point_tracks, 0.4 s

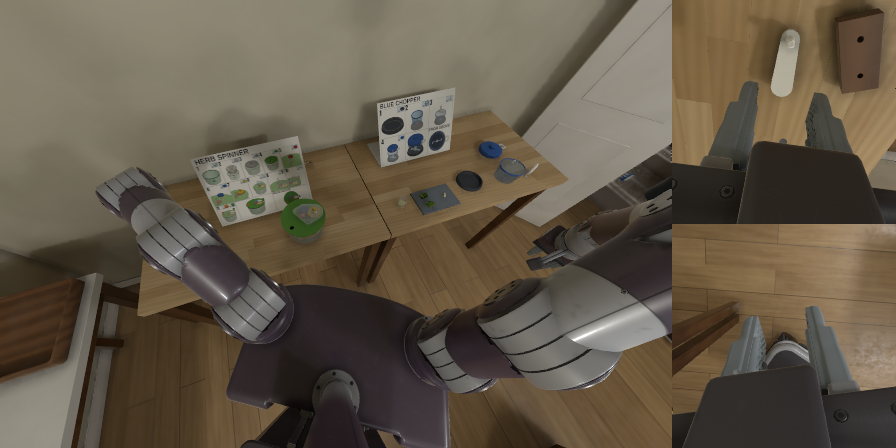R 545 87 593, 29 32 90, 54 72 -43, 34. L -544 66 859, -7 52 85, 31 83 -47, 40. Base. Camera 871, 0 -51 -86
0: (571.0, 245.5, 0.485)
1: (531.5, 248.2, 0.605)
2: (550.6, 264.1, 0.582)
10: (176.4, 224.2, 0.756)
11: (193.2, 247.1, 0.845)
12: (193.1, 233.6, 0.873)
base: (0.000, 0.000, 0.000)

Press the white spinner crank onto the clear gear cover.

0: (570.8, 245.5, 0.485)
1: (531.5, 248.3, 0.604)
2: (550.6, 264.2, 0.581)
10: (173.6, 231.9, 0.785)
11: (189.9, 253.6, 0.872)
12: (189.8, 240.5, 0.901)
